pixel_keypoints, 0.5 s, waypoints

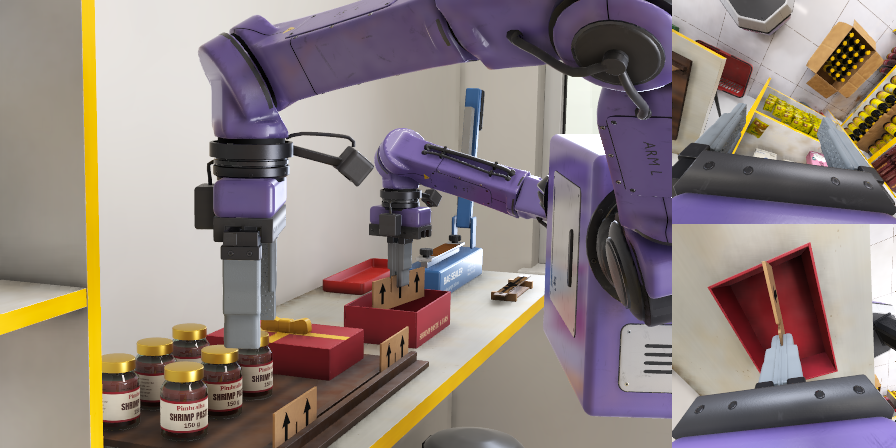R 108 92 1904, 0 99 13, 85 7 -52, 2. L -72 81 955, -1 99 14, -7 14 -99, 94. Base. Camera 1290, 1 -99 -14

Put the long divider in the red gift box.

R563510502557614501567614504 L414431500 B500500500
